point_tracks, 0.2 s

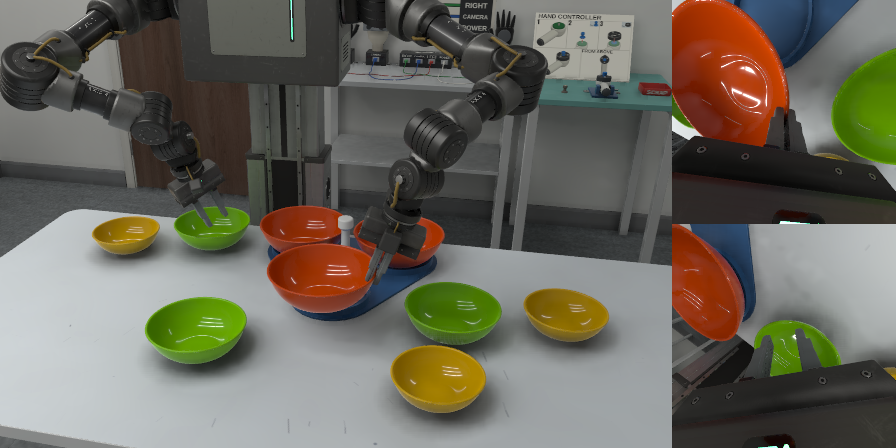R -273 -18 1534, 32 75 58, -77 57 -29, 32. L 70 95 1247, -32 83 45, 93 37 -1, 4. Base. Camera 739, 0 -91 -42
0: (190.5, 173.2, 1.464)
1: (223.7, 208.5, 1.542)
2: (204.7, 221.4, 1.527)
10: (396.7, 220.4, 1.194)
11: (378.9, 277.2, 1.247)
12: (366.9, 272.5, 1.248)
base: (0.000, 0.000, 0.000)

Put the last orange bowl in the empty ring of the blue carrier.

0: (168.6, 173.5, 1.468)
1: (202.8, 207.6, 1.549)
2: (184.4, 221.1, 1.532)
10: (398.3, 211.5, 1.231)
11: (379.5, 265.7, 1.287)
12: (369.9, 261.2, 1.289)
